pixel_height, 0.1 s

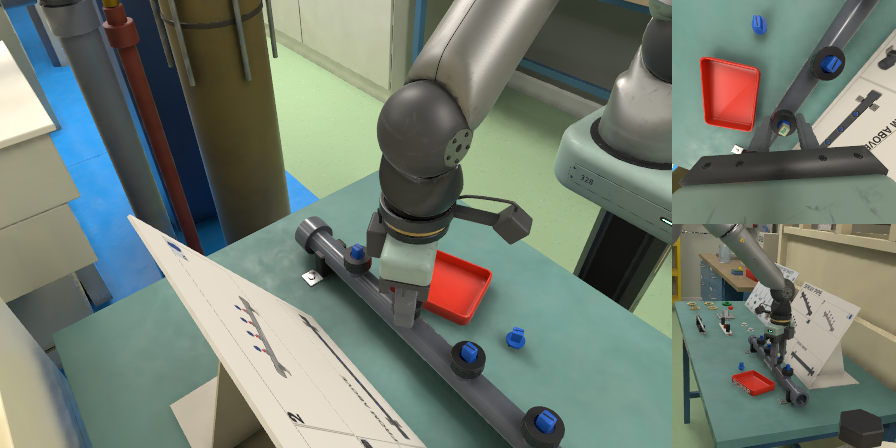R 62 441 344, 0 100 0, -27 0 -96, 33. Camera 515, -3 68 73, 100 4 0

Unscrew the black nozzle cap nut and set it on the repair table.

R407300075501446499490
